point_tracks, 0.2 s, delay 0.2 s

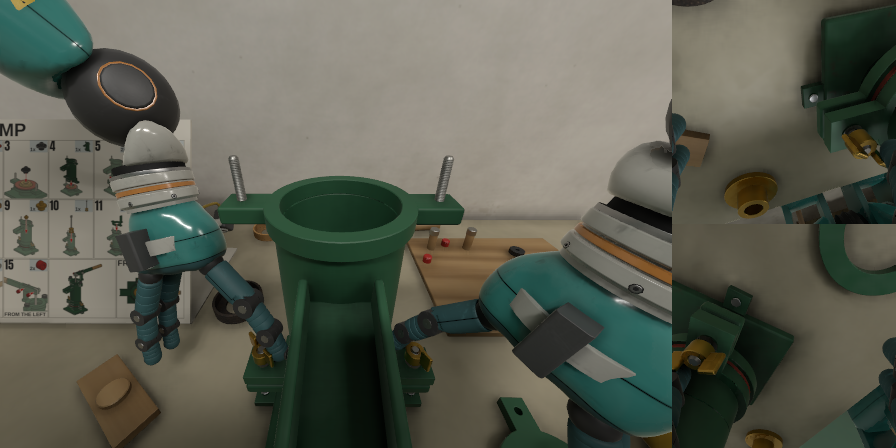R 96 151 186, -31 83 46, 46 56 -69, 126, tips 0 -74 146, 12 74 147, -12 74 147. L -126 124 249, 19 96 21, 95 -13 -29, 126, tips 0 75 145, 12 -74 147, -12 -74 147. Base. Head 0 30. Camera 310, 0 -87 -50
0: (580.0, 317.4, 0.131)
1: (398.2, 335.5, 0.237)
2: (565.3, 563.3, 0.136)
3: (0.000, -0.074, 0.146)
4: (0.012, 0.074, 0.147)
5: (-0.012, 0.074, 0.147)
10: (173.3, 232.9, 0.223)
11: (274.7, 344.2, 0.228)
12: (159.9, 342.3, 0.270)
13: (0.000, 0.075, 0.145)
14: (0.012, -0.074, 0.147)
15: (-0.012, -0.074, 0.147)
base: (0.000, 0.000, 0.000)
head: (-0.002, 0.525)

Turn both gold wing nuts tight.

0: (599.7, 304.3, 0.140)
1: (416.4, 327.0, 0.246)
2: (584.7, 535.1, 0.145)
3: (0.000, -0.075, 0.146)
5: (-0.012, 0.074, 0.146)
10: (146.3, 242.6, 0.211)
11: (253.6, 360.6, 0.215)
12: (136.9, 355.6, 0.257)
13: (0.000, 0.076, 0.146)
15: (-0.012, -0.073, 0.147)
